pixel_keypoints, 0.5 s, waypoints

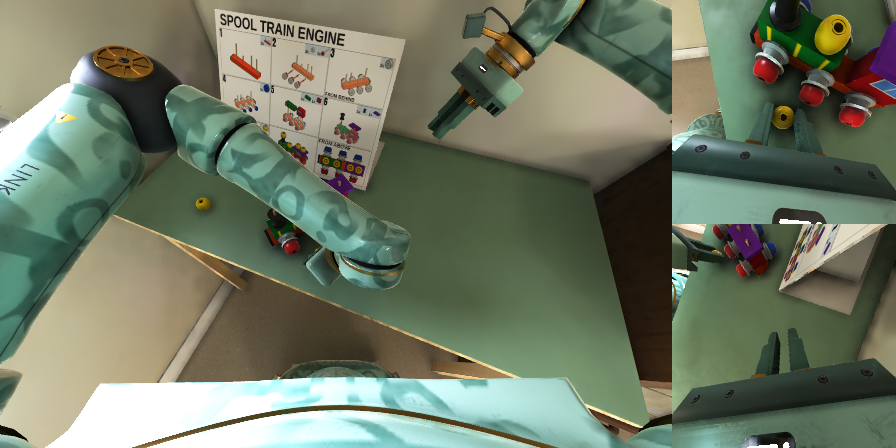R 203 -191 446, -50 52 69, -19 -84 50, 13. L -31 58 461, -36 13 92, 69 -62 36, 29. Base. Camera 446, 0 -51 -86

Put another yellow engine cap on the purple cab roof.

R660266500 L528440356509456396492471406 B500500500
